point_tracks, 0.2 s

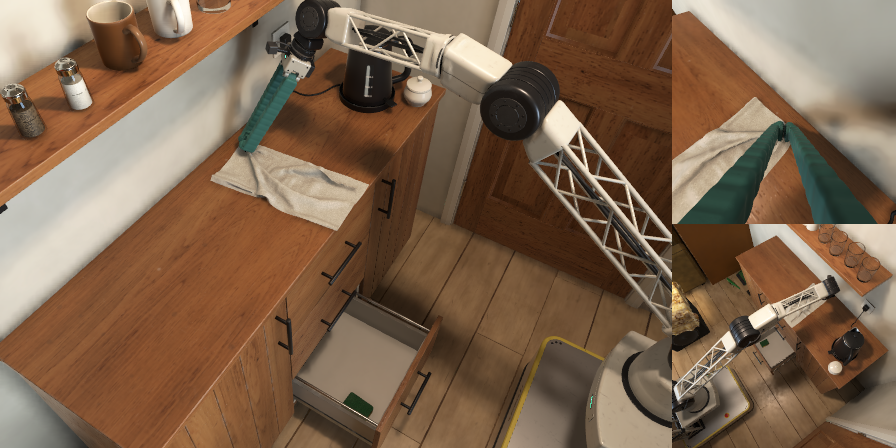R -248 -239 1550, -51 62 60, -17 -75 64, 1. Camera 1822, 3 -65 -76
0: (266.3, 108.0, 1.478)
1: (248.1, 141.8, 1.543)
2: (247.6, 136.9, 1.556)

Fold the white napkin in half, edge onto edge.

0: (266.8, 107.2, 1.477)
1: (249.1, 145.8, 1.529)
2: (247.6, 131.7, 1.568)
